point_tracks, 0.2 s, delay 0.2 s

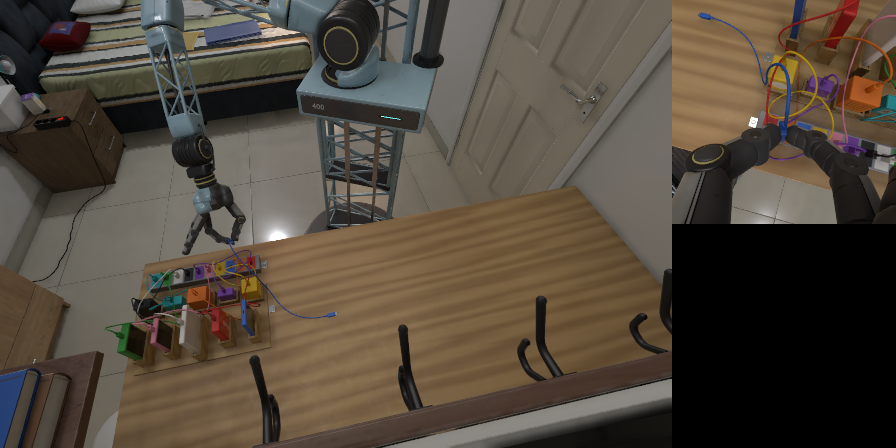R -337 40 1014, 23 88 41, -91 34 -22, 2, tips 0 -14 175, 30 127 155, 0 11 177, -30 126 155. Camera 1016, -4 -58 -81
0: (213.8, 201.2, 0.965)
1: (231.7, 234.6, 1.016)
2: (225.0, 237.0, 1.012)
3: (0.000, -0.014, 0.175)
4: (0.030, 0.127, 0.155)
5: (0.000, 0.011, 0.177)
6: (-0.030, 0.126, 0.155)

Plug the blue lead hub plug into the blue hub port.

0: (213.6, 209.3, 1.018)
1: (222.5, 245.8, 1.034)
2: (216.3, 246.5, 1.034)
3: (0.000, 0.016, 0.158)
5: (0.000, -0.034, 0.147)
